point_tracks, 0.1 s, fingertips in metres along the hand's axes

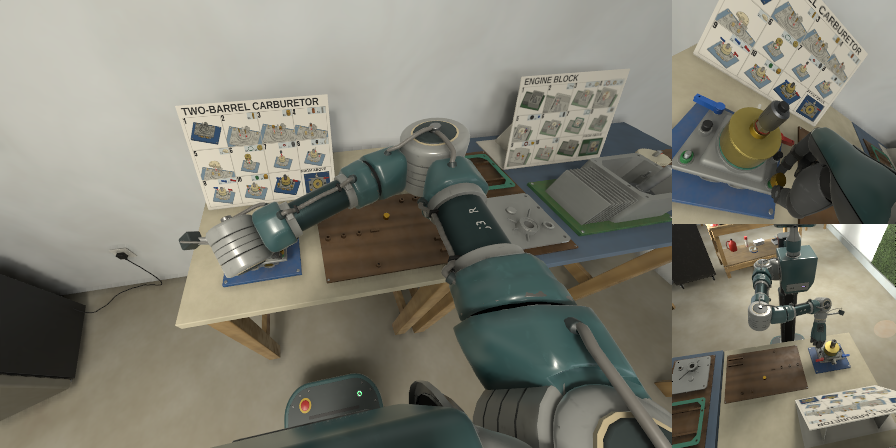R -137 60 541, 4 59 81, 8 -81 58, 5, tips 13 32 124, 17 59 126, 7 45 70, -10 41 63, -22 40 56. Base. Head -10 52. Camera 542, 0 -61 -79
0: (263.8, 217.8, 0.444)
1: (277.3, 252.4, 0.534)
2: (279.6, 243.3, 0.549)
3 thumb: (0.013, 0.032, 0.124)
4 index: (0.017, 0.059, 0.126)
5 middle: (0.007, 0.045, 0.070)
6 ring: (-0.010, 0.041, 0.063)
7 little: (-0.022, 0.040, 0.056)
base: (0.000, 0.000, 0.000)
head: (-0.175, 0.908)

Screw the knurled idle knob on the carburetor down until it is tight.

0: (263.7, 217.8, 0.444)
1: (277.2, 252.4, 0.533)
2: (279.5, 243.4, 0.548)
3 thumb: (0.017, 0.031, 0.124)
4 index: (0.015, 0.061, 0.126)
7 little: (-0.021, 0.040, 0.056)
